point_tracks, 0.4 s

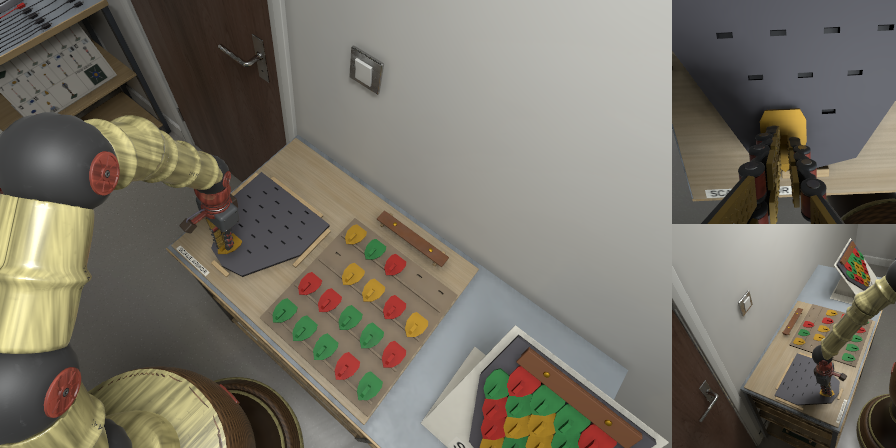R -289 48 1075, -10 54 83, 76 58 -29, 7. Base. Camera 1042, 2 -46 -89
0: (218.7, 215.9, 0.975)
1: (221.6, 238.2, 1.079)
2: (228.5, 244.3, 1.072)
base: (0.000, 0.000, 0.000)

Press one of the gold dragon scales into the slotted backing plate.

0: (220.8, 217.0, 0.985)
1: (223.3, 240.4, 1.087)
2: (228.5, 245.1, 1.081)
